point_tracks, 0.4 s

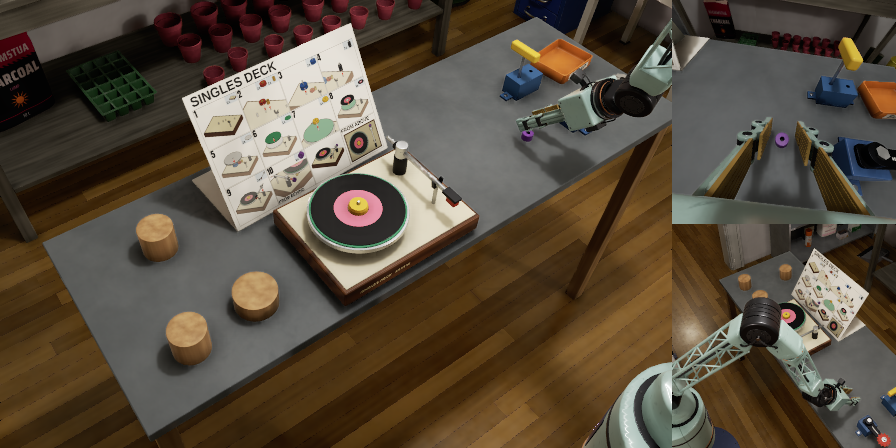R 509 -269 1724, -40 4 91, 82 -44 38, 47. Camera 1207, 1 -64 -76
0: (565.9, 109.4, 1.614)
1: (523.2, 123.5, 1.711)
2: (541.6, 113.6, 1.736)

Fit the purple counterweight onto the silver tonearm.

0: (568.4, 126.8, 1.634)
1: (522.8, 130.4, 1.724)
2: (541.0, 120.5, 1.750)
